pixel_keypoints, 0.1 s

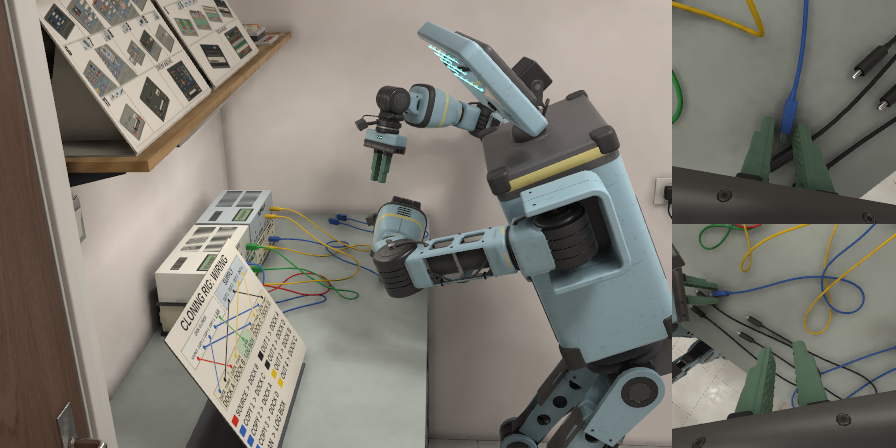R 114 -124 2111, -17 97 17, -67 -25 70, 18. L 131 134 2014, -15 77 61, 82 -25 51, 19. Base. Camera 900, -5 -93 -37

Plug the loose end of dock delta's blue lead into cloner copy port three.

R550363500 L559525500553576497547579502
